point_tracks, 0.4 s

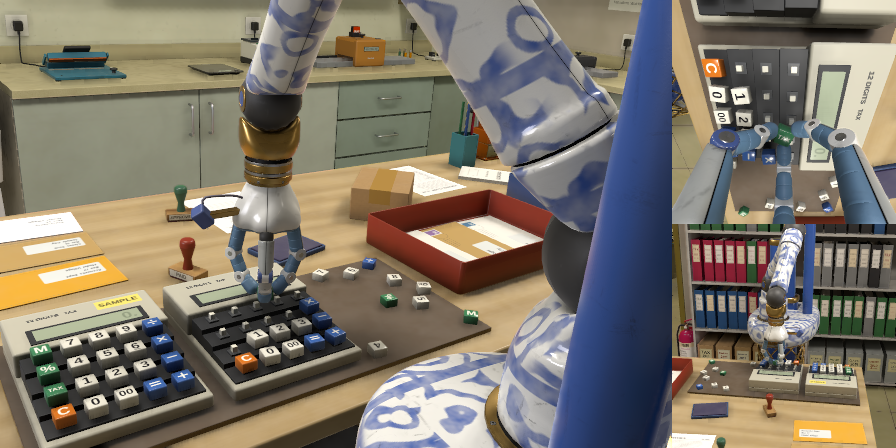R -95 84 879, -7 93 36, -9 -36 93, 19, tips 0 -16 146, 16 9 146, -16 9 146. Base. Camera 487, 6 -93 -36
0: (266.4, 201.1, 0.836)
1: (263.7, 292.9, 0.861)
2: (264.0, 279.7, 0.897)
3: (0.000, -0.016, 0.146)
4: (0.016, 0.009, 0.146)
5: (-0.016, 0.009, 0.146)
base: (0.000, 0.000, 0.000)

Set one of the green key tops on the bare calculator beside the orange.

0: (245.0, 216.6, 0.781)
1: (236.6, 309.9, 0.815)
2: (250.9, 303.5, 0.832)
3: (0.000, -0.010, 0.143)
4: (0.007, 0.004, 0.141)
5: (-0.007, 0.005, 0.141)
